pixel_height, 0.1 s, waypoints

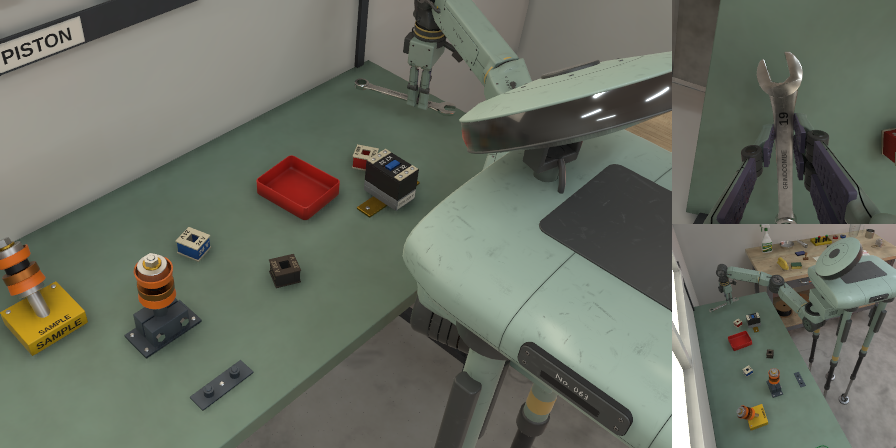R 222 902 1368, 0 100 -1, -44 0 -90, 21. Base. Camera 978, 3 69 73, 100 -4 0

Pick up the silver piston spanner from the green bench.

R419093087500499500489 B500500500
